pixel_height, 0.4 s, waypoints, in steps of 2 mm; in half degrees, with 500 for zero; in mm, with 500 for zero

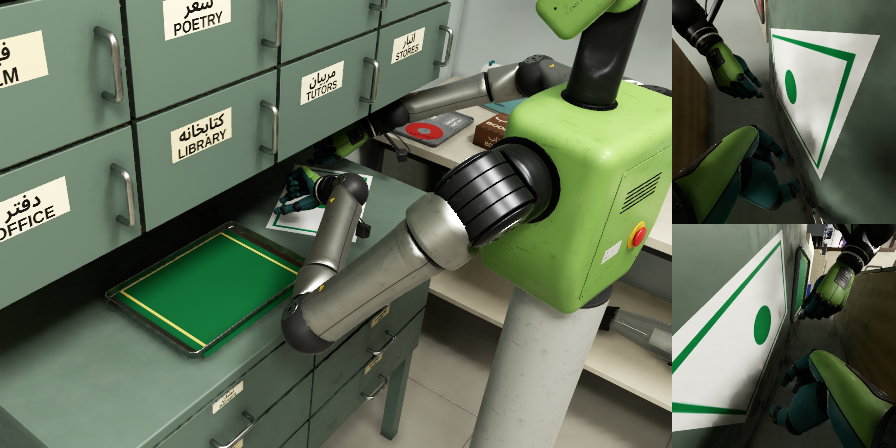R 14 796 1488, -73 57 37, -46 -2 -89, 17, tips 15 24 124, 15 69 126, 6 44 74, -10 40 66, -22 39 60. L -54 802 1272, -82 56 14, -17 0 -99, 17, tips 15 -25 124, 16 -69 125, 6 -44 74, -10 -40 66, -21 -39 60. Camera 1706, 4 55 83, 100 -8 0

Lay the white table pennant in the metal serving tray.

R299160441500501500500t500500500i500500500m501500500r500500500l501500499 L275207440500500500501t500501500i500500500m500500501r500500500l500500500
